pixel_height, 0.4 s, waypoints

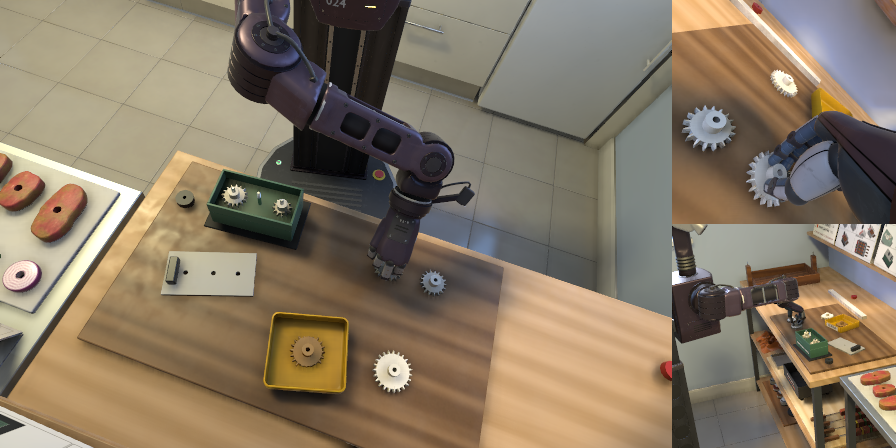R 155 632 268, 0 100 0, -34 0 -94, 12, tips 13 24 105, 21 47 106, 6 50 105, -9 34 56, -18 33 50. Base. Camera 665, 8 88 47, 100 -9 0

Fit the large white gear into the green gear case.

R386251069500505500488t502515496i499497498m499493498r500500497l501500498 B500500500
